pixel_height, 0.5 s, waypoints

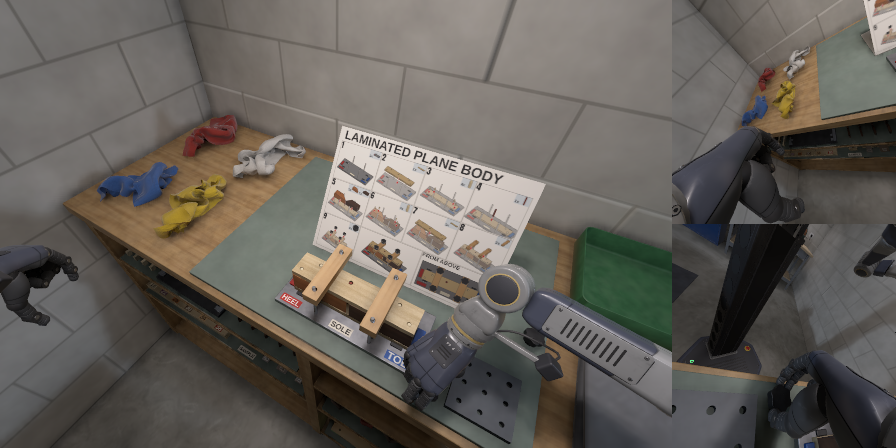R 163 603 178, 0 100 0, -83 0 -56, 32, tips 16 22 125, 23 69 125, 6 69 126, -10 41 66, -21 39 60. L -458 459 279, 0 100 0, 0 0 -100, 44, tips 15 -6 124, 15 -87 125, 6 -44 74, -10 -40 66, -21 -39 59. Base. Head 0 46. Camera 641, 0 72 69, 100 0 0

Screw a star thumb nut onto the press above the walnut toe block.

R428389038500500500482t501521494i499490498m500490496r500500497l501500497 L056294182i500500500m500500500r500500500l500500500 B500500500 E499501
